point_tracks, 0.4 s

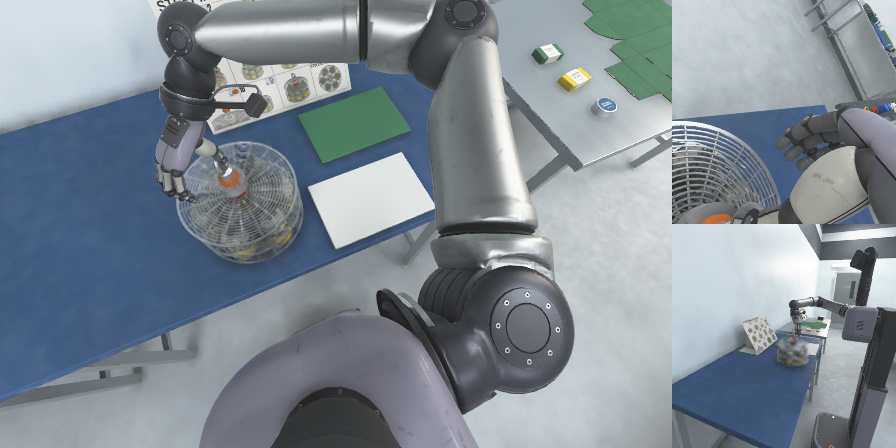R -212 -69 467, 1 39 92, -58 75 -31, 58, tips 15 0 104, 18 71 105, 4 71 105, -11 72 103. Base. Head -24 67. Camera 644, 0 -39 -92
0: (162.0, 129.5, 0.356)
1: (221.0, 163.7, 0.479)
2: (185.9, 198.0, 0.454)
3: (0.015, 0.000, 0.104)
4: (0.018, 0.071, 0.105)
5: (0.004, 0.071, 0.105)
6: (-0.011, 0.072, 0.103)
base: (0.000, 0.000, 0.000)
head: (-0.418, 1.171)

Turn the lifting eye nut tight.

0: (147.8, 118.3, 0.362)
1: (207.0, 156.0, 0.483)
2: (177.4, 186.1, 0.462)
3: (0.015, 0.010, 0.104)
5: (0.004, 0.072, 0.105)
6: (-0.010, 0.071, 0.103)
